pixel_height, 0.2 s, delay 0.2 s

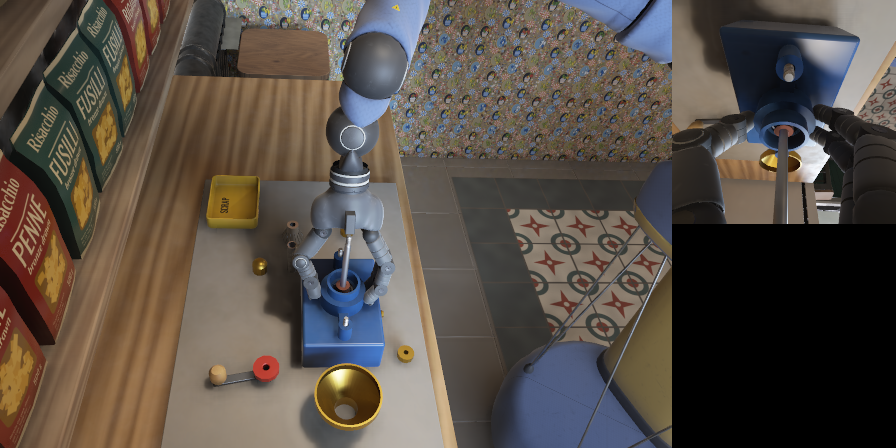R 61 732 560, 1 93 -36, 100 0 5, 66, tips 0 -46 176, 15 44 178, -15 43 178. Camera 843, 5 72 69, 100 -7 0

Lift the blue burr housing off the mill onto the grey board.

R343277135500500500484t500526495i500481497m500481497
